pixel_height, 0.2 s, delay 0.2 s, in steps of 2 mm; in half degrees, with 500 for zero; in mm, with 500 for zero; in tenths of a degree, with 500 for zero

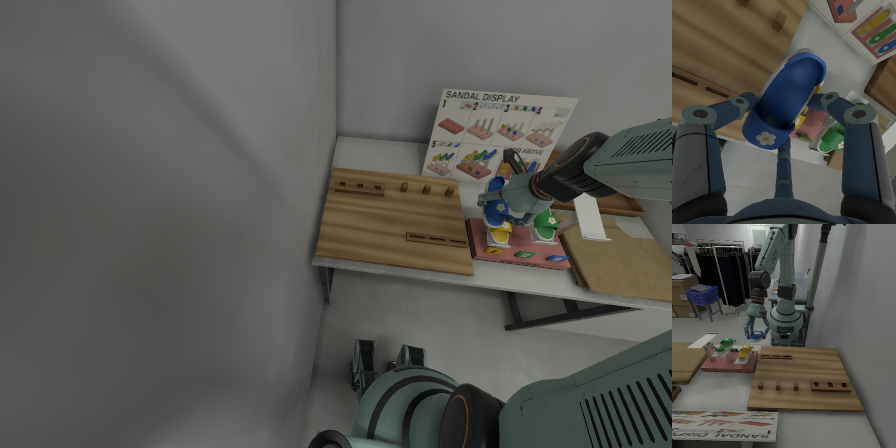R 426 467 345, 16 91 39, 98 -10 -16, 63, tips 0 -43 147, 33 18 146, -33 19 146. Base. Camera 1465, 0 85 52, 100 0 0

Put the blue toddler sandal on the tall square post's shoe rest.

R547202509487499502485t500512498i497493498m507490498 B500500500
